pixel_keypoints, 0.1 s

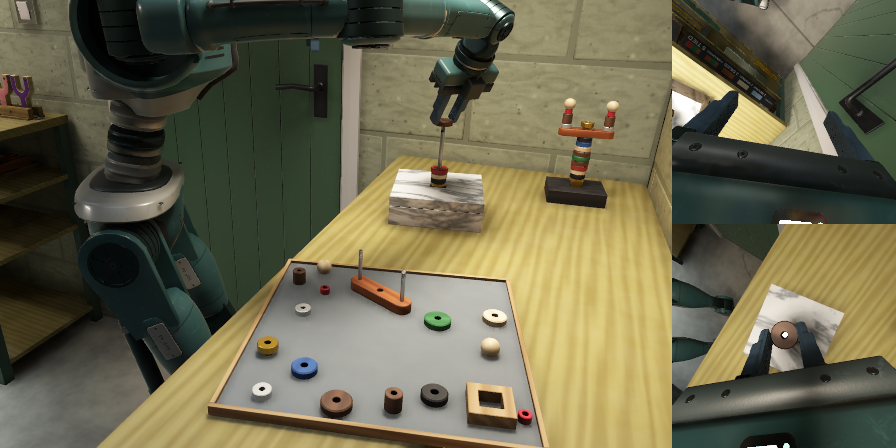R 212 -210 1070, -21 61 77, 92 -15 37, 32. L -57 -437 1330, -1 92 40, -12 -40 91, 110. Base. Camera 436, 1 -92 -40

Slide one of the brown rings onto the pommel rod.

R632268499603342506612341495 L476151500 B500500500
